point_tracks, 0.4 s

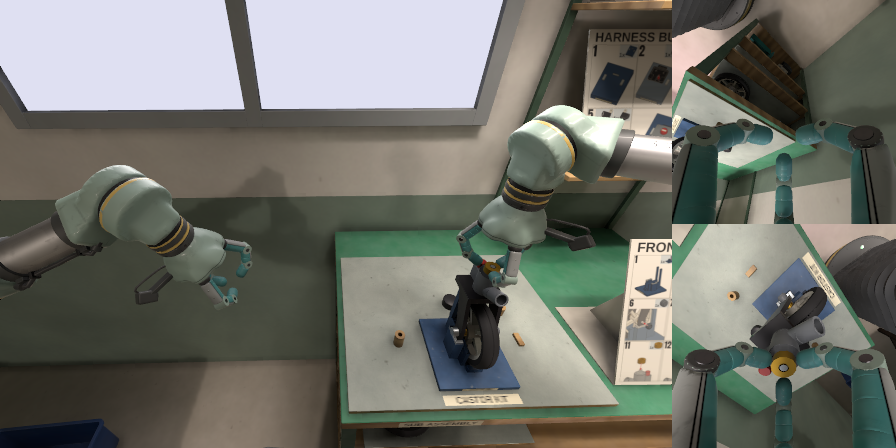R 279 83 517, 0 79 62, -94 22 -28, 30, tips 0 -23 133, 20 11 132, -20 11 132. L -192 114 537, 29 59 75, -94 2 35, 28, tips 0 22 133, 19 -11 133, -19 -11 132. Base. Camera 614, 0 -80 -60
0: (513.9, 215.4, 0.443)
1: (499.1, 265.0, 0.524)
2: (477.5, 272.2, 0.511)
3: (0.000, -0.023, 0.133)
4: (0.020, 0.011, 0.132)
5: (-0.020, 0.011, 0.132)
10: (190.1, 250.2, 0.447)
11: (222.9, 282.6, 0.546)
12: (243.7, 283.9, 0.529)
13: (0.000, 0.022, 0.133)
14: (0.019, -0.011, 0.133)
15: (-0.019, -0.011, 0.132)
base: (0.000, 0.000, 0.000)

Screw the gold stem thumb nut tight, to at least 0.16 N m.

0: (514.0, 215.9, 0.443)
1: (485.1, 259.3, 0.536)
2: (492.2, 279.4, 0.498)
3: (0.000, -0.023, 0.132)
4: (0.019, 0.011, 0.133)
5: (-0.019, 0.011, 0.132)
13: (0.000, 0.023, 0.132)
14: (0.019, -0.011, 0.132)
15: (-0.019, -0.012, 0.132)
